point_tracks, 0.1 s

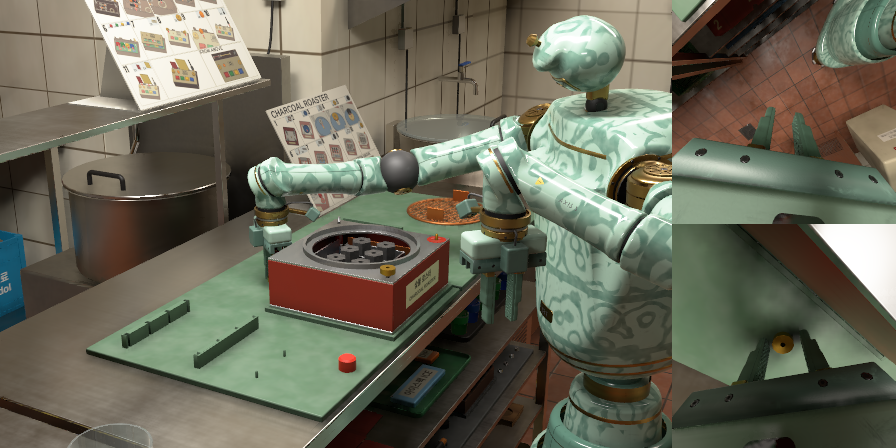R -127 110 1829, 1 95 33, 37 30 -88, 43. L 233 126 1266, 1 95 32, 96 -9 26, 25. Base. Camera 1567, -1 -95 -32
0: (271.1, 221.1, 1.790)
1: (268.5, 271.0, 1.857)
2: (277.9, 281.7, 1.801)
10: (503.2, 231.9, 1.227)
11: (513.3, 309.5, 1.271)
12: (484.1, 313.4, 1.260)
base: (0.000, 0.000, 0.000)

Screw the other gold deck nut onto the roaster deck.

0: (271.2, 220.9, 1.790)
1: (270.7, 273.2, 1.843)
2: (275.7, 278.9, 1.814)
10: (503.3, 232.0, 1.227)
11: (513.3, 309.7, 1.271)
12: (484.1, 313.5, 1.260)
